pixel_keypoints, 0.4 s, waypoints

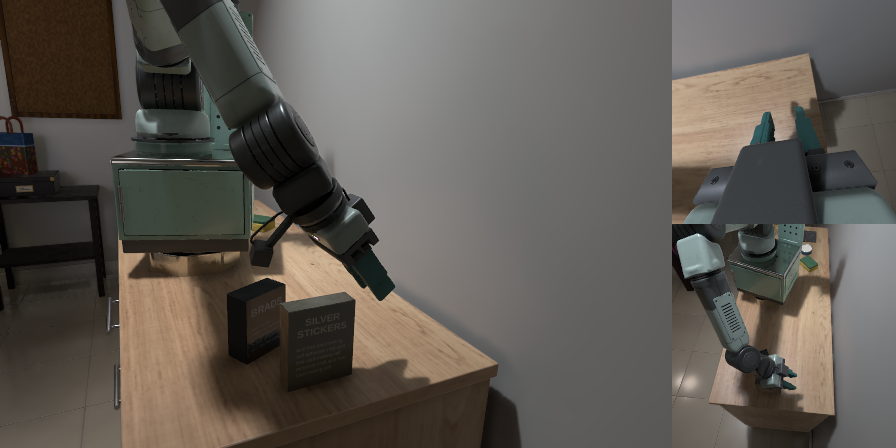R 50 75 566, 52 71 48, 45 25 -86, 32. Camera 335, 4 -97 -25

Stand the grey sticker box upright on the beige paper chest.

R463469459500556487531590437
